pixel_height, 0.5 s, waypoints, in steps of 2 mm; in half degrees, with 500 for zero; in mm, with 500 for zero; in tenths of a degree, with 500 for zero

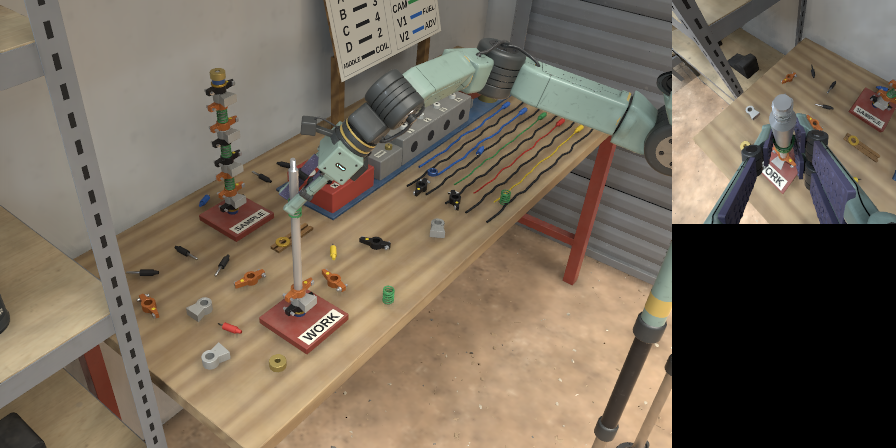R -68 671 946, -64 77 1, 2 0 100, 22. Base. Camera 1674, 0 61 79, 100 0 0

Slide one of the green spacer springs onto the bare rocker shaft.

R296256438500500500497
